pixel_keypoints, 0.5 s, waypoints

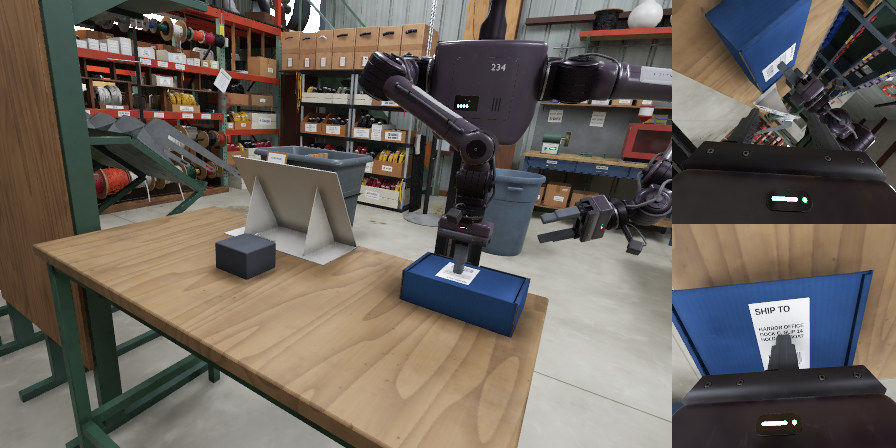R 292 105 880, -7 96 29, -82 -21 53, 0. L 486 11 856, -94 23 24, -33 -57 -75, 70. Base. Camera 427, 6 -95 -29

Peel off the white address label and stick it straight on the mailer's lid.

R630488505626561505618558505 L765489495710483478704529512 B500500500
